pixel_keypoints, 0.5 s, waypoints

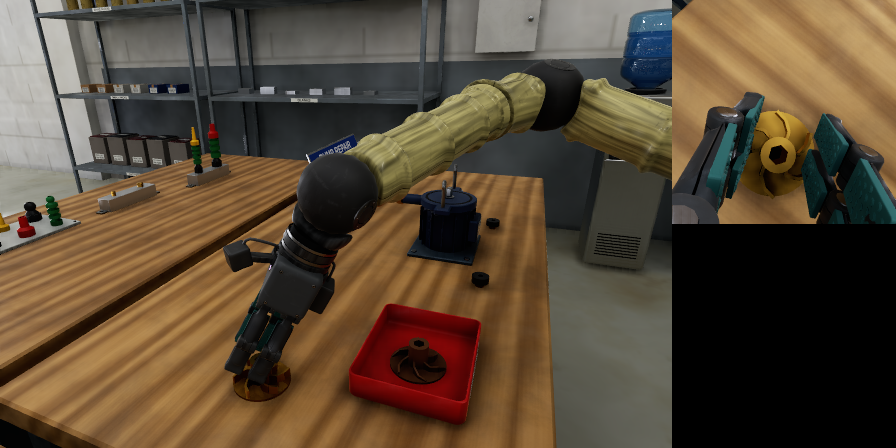R -103 158 540, -45 82 34, 1 -38 93, 42. Camera 390, -3 -93 -36

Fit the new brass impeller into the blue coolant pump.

R458579503416704529420678479
